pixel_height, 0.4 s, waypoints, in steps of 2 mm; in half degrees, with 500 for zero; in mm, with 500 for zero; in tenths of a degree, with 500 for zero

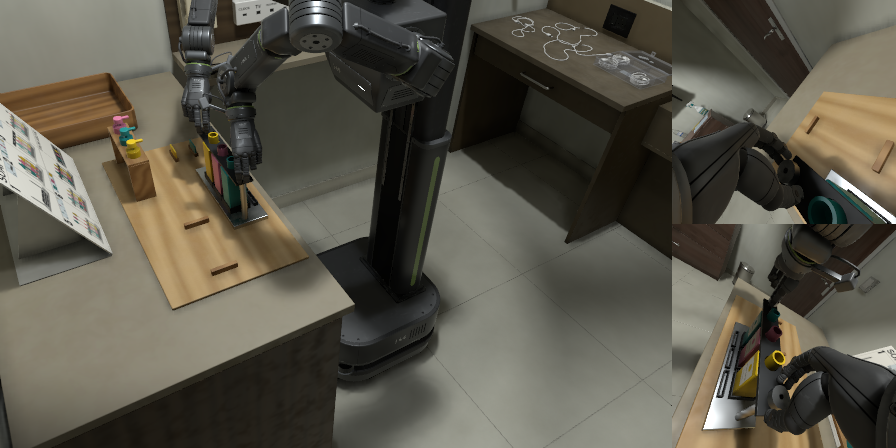R -294 742 1195, 0 100 0, 1 0 -100, 33, tips 13 16 105, 20 62 105, 5 62 105, -8 34 55, -18 33 50. L -179 745 1004, -1 100 0, -24 0 97, 33, tips 12 -17 104, 20 -62 106, 5 -62 105, -8 -33 56, -18 -33 50. Base. Camera 1698, 3 66 75, 100 -4 0

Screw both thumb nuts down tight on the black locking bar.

R204124478500500500494t500504500i500496500m500496500r500500500l500500499 L240172477500501500494t500496500i500505500m500504500l500500500 B500500500
